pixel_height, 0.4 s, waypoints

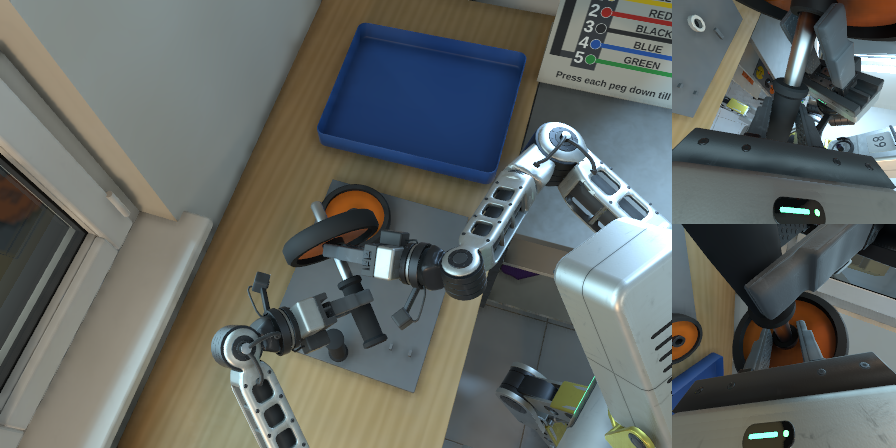R -82 908 381, -90 30 33, -41 -83 -36, 35. L -51 928 302, 82 39 43, 44 -90 -2, 32. Base. Camera 1246, -8 90 42, 100 9 0

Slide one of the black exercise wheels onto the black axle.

R340257336500500500490 L356293321501499500468 B500500500
